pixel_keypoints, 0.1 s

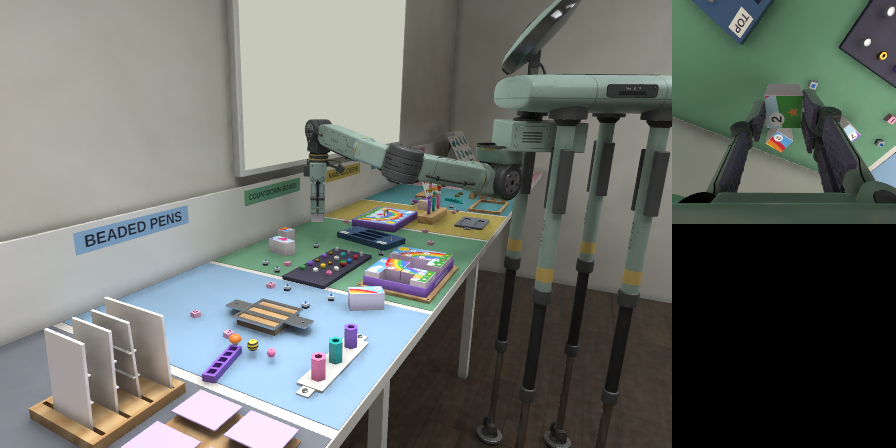R -59 -58 1501, -2 97 26, -2 26 -97, 38. Base. Camera 460, 1 -97 -26

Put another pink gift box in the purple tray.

R493421471492474469493479474 B500500500
